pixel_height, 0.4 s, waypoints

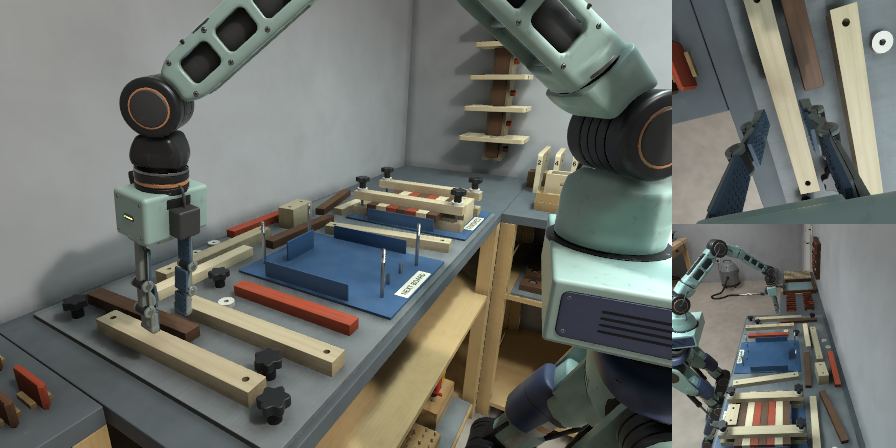R -238 303 523, -12 99 7, 52 0 85, 42. Base. Camera 401, 0 32 95, 100 0 0

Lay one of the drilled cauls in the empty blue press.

R170337046501499500497 B500500500
